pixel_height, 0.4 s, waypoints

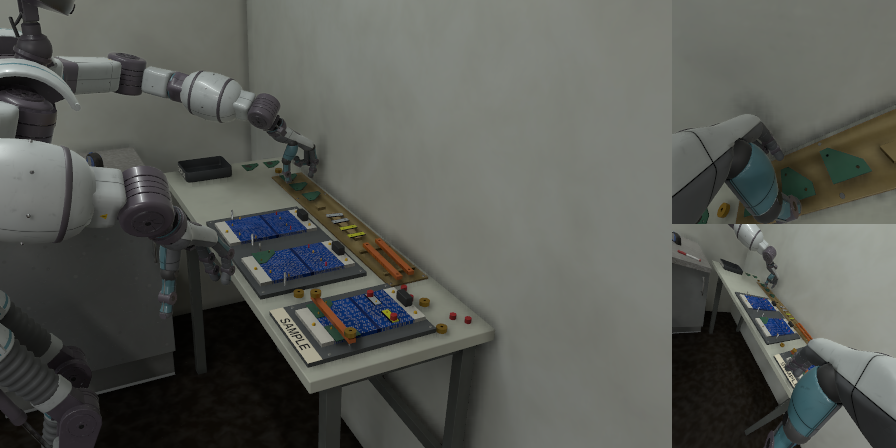R -242 629 1055, 0 100 0, 49 0 87, 119, tips 21 -14 152, 30 130 154, 6 130 155. L -99 782 2046, 0 100 0, -80 0 -60, 41, tips 22 -16 153, 22 -100 154, 8 -54 93. Base. Camera 824, 1 42 91, 100 -2 0

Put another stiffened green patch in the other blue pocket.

R193290195t500500500i500500500m500500500 L299181017500500500500t500500500i500501500m500500500 B500500500
